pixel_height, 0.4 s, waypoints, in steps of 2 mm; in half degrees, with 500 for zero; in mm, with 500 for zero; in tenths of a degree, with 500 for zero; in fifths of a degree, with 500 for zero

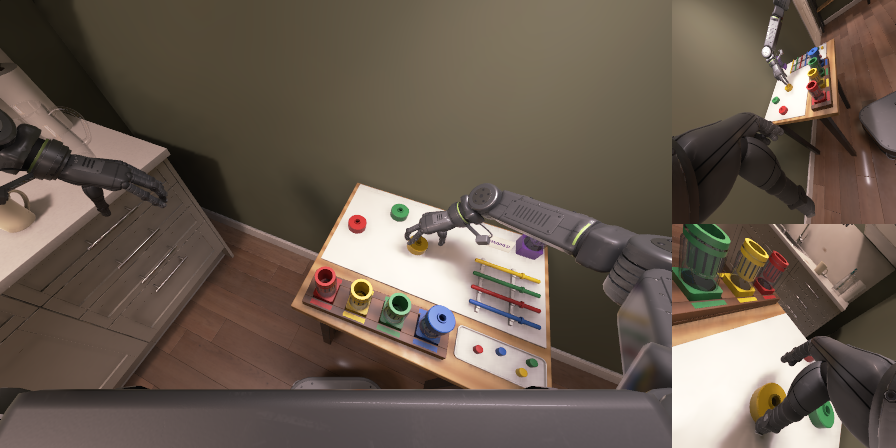R 252 630 378, 0 100 0, -99 0 12, 77, tips 12 -6 104, 20 81 107, 5 85 105, -8 34 56, -18 33 50. L -390 390 312, -1 100 0, -97 -1 -26, 81, tips 13 10 103, 18 -89 104, 3 -90 105, -11 -90 102, -24 -88 86. Base. Head 0 55. Camera 1558, 0 82 57, 100 0 0

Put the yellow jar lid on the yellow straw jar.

R420237451501495500501t500500500i500503499m500500500r500500500l501500500 L133206584500500500500 B500500500
